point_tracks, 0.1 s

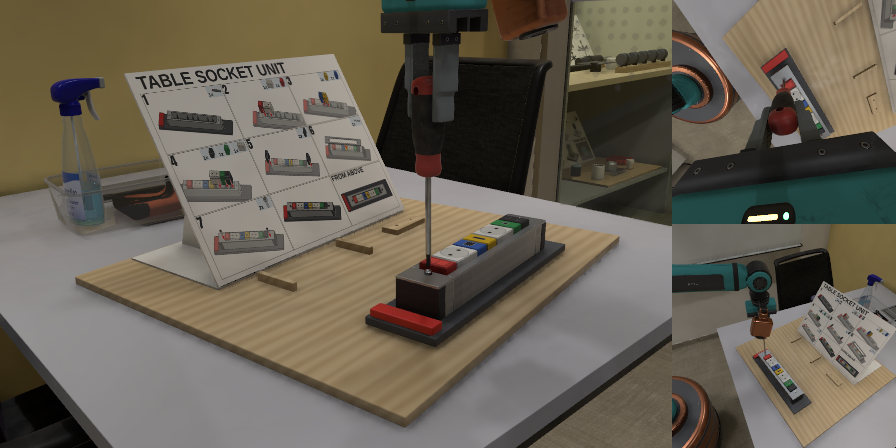R 96 -118 651, 3 95 30, -49 -25 84, 31. Camera 335, -3 -95 -30
0: (430.8, -19.7, 0.615)
1: (445.2, 109.0, 0.630)
2: (414.3, 104.2, 0.672)

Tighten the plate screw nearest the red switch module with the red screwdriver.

0: (430.1, -19.4, 0.615)
1: (438.5, 107.1, 0.646)
2: (419.3, 106.5, 0.656)
